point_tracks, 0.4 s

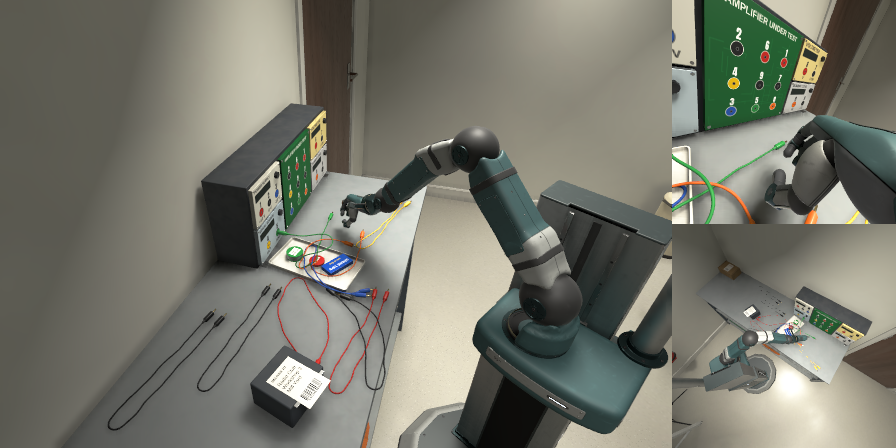R 21 -13 1381, -47 67 57, -15 -70 70, 12, tips 18 28 106, 17 66 108, 7 43 74. Base. Camera 857, 0 -81 -58
0: (359.4, 193.4, 1.312)
1: (342.1, 222.4, 1.370)
2: (340.6, 215.8, 1.392)
3: (0.018, 0.028, 0.106)
4: (0.017, 0.066, 0.108)
5: (0.007, 0.043, 0.074)
base: (0.000, 0.000, 0.000)

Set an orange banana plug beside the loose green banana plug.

0: (371.9, 209.8, 1.288)
1: (344.2, 233.2, 1.332)
2: (344.9, 227.3, 1.358)
3: (0.017, 0.028, 0.106)
4: (0.017, 0.066, 0.107)
5: (0.007, 0.044, 0.073)
